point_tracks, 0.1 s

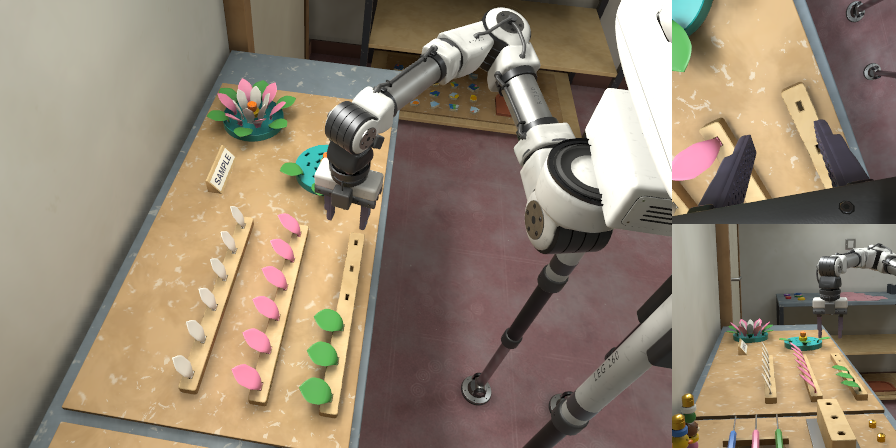R 21 -12 986, -1 61 79, 94 28 -20, 54. Base. Camera 1652, 4 -64 -77
0: (348.2, 172.7, 0.891)
1: (327.7, 210.9, 0.994)
2: (364.8, 221.9, 0.979)
base: (0.000, 0.000, 0.000)

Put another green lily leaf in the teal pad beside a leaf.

0: (341.6, 193.6, 0.858)
1: (327.4, 225.4, 0.970)
2: (355.3, 249.4, 0.936)
